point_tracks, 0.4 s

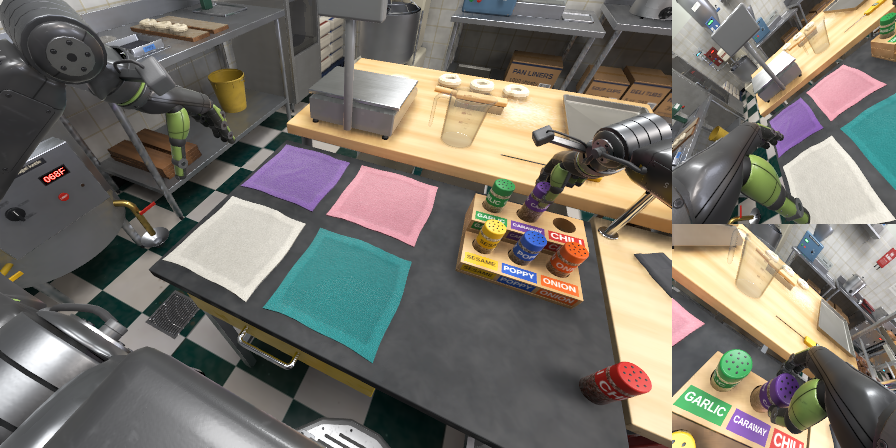R 457 -64 626, 0 67 75, 43 -67 60, 37, tips 15 20 124, 24 72 125, 7 72 125, -10 42 56, -22 41 51. L -225 -122 492, 0 67 74, -42 67 -61, 96, tips 15 12 123, 21 -106 124, 4 -106 125, -13 -107 122, -28 -104 102. Base. Head 25 48. Camera 1413, 0 -67 -75
0: (577.6, 146.5, 0.537)
1: (543.0, 201.9, 0.609)
2: (542.7, 186.0, 0.644)
3: (0.015, 0.020, 0.124)
4: (0.024, 0.072, 0.125)
5: (0.007, 0.072, 0.125)
6: (-0.010, 0.042, 0.056)
7: (-0.022, 0.041, 0.051)
10: (176.1, 79.9, 0.403)
11: (179.7, 171.2, 0.457)
12: (226.9, 135.9, 0.527)
13: (0.015, 0.012, 0.123)
14: (0.021, -0.106, 0.124)
15: (0.004, -0.106, 0.125)
16: (-0.013, -0.107, 0.122)
17: (-0.028, -0.104, 0.102)
base: (0.000, 0.000, 0.000)
head: (0.436, 0.838)

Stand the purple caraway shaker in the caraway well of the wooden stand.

0: (574.0, 151.2, 0.545)
1: (540.2, 203.2, 0.621)
2: (540.1, 191.4, 0.647)
3: (0.017, 0.038, 0.120)
4: (0.023, 0.062, 0.123)
5: (0.006, 0.063, 0.122)
6: (-0.011, 0.042, 0.056)
7: (-0.021, 0.041, 0.052)
